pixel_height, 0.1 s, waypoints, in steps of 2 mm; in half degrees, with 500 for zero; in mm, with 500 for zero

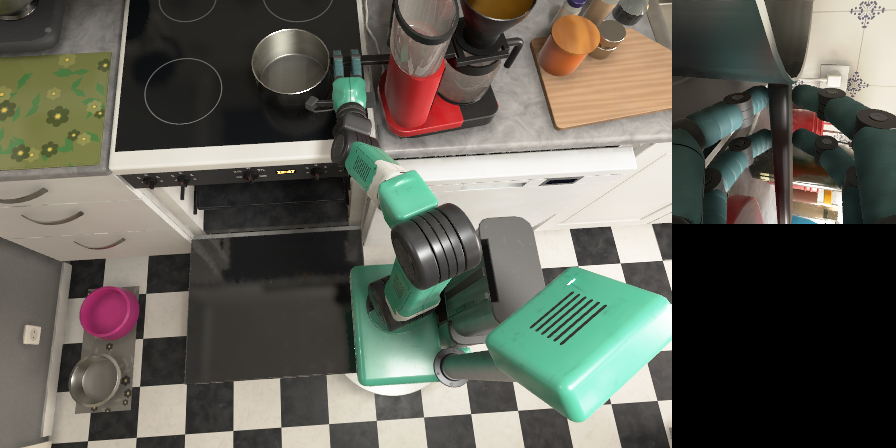R 22 829 647, -6 21 98, -1 -98 21, 13, tips 18 -16 147, 18 13 147, -18 13 147, -18 -15 147. Camera 1771, 0 95 31, 100 0 0

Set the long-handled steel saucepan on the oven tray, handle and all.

R344061471500500500487t500527486i500466479m500466479r500536479
